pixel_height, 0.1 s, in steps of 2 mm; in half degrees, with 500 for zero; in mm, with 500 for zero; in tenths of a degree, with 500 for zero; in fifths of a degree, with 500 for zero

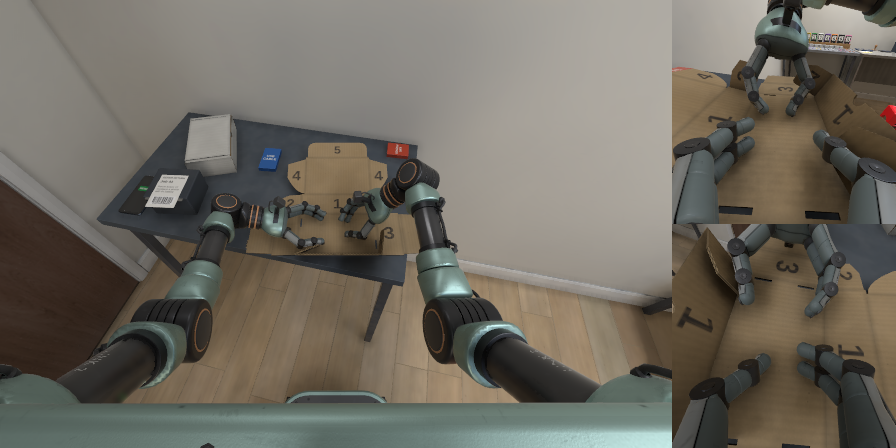R 31 642 445, -62 78 2, -16 -15 98, 28, tips 0 -23 145, 12 22 147, -12 22 147. L -45 635 432, 95 31 2, 2 0 -100, 64, tips 0 41 145, 12 -40 147, -12 -40 146. Base. Head 0 55. Camera 1445, 0 82 57, 100 0 0

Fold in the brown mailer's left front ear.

R347227396499500499506t500495502i500500500m500503502 L301227405500499505502t500501500i500500500m500500500 B500500500 E500500
